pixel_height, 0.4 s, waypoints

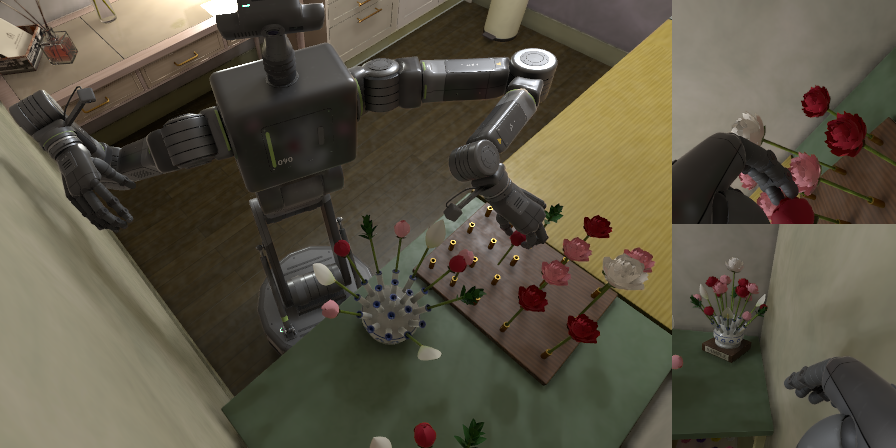R -441 672 513, 51 86 -8, 27 -25 -93, 96, tips 15 -12 123, 21 106 124, 4 106 125, -13 107 122, -28 104 102. L 365 786 483, 31 95 10, -71 16 69, 26, tips 15 -25 124, 23 -65 125, 6 -67 125, -10 -42 56, -22 -41 51. Base. Camera 1092, -3 83 55, 100 3 0

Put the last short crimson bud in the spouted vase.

R126200419500500500500 L507239369521526501485t501486496i499505499m500507498r500500500l501501500 B500500500
